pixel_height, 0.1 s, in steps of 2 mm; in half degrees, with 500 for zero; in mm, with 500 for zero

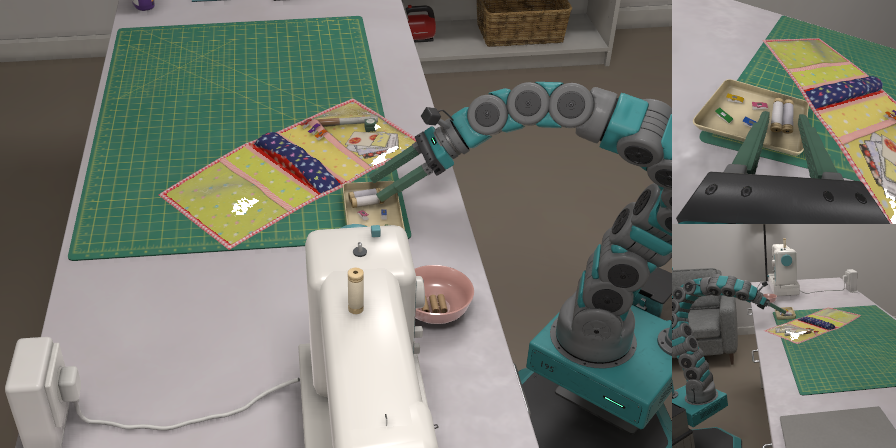R 62 1035 1459, -83 54 -13, -22 -10 97, 42. Camera 1975, -1 61 79, 100 2 0

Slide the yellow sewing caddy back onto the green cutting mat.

R383172484495501496538
